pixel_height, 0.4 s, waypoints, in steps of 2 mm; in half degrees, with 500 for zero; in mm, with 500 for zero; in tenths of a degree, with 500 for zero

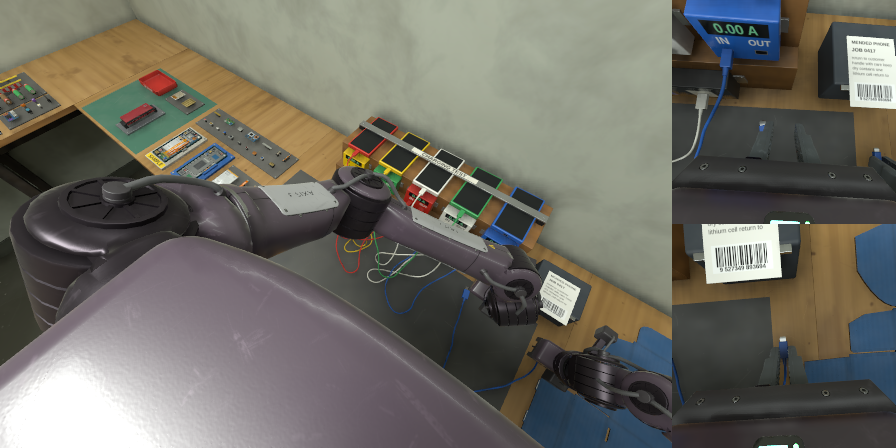R 475 725 79, 21 94 27, 78 0 -63, 11. L 377 686 217, 33 87 38, 75 0 -66, 28. Base. Camera 1585, 0 85 52, 100 0 0

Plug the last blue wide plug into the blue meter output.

R541356430500500500489 L467293422500474500500 B500500500
